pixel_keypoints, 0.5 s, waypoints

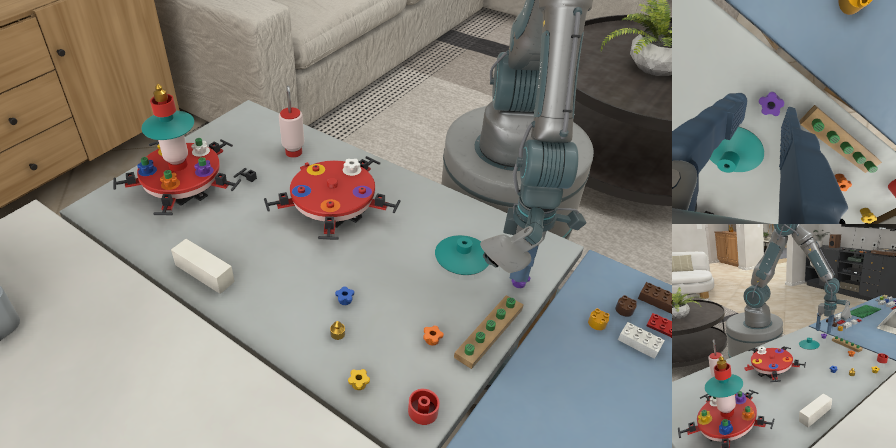R 339 90 1141, 2 74 67, -33 64 -70, 46. Base. Camera 1640, -3 -74 -67

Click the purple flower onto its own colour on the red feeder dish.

R696504501686558501681595501 B500500500
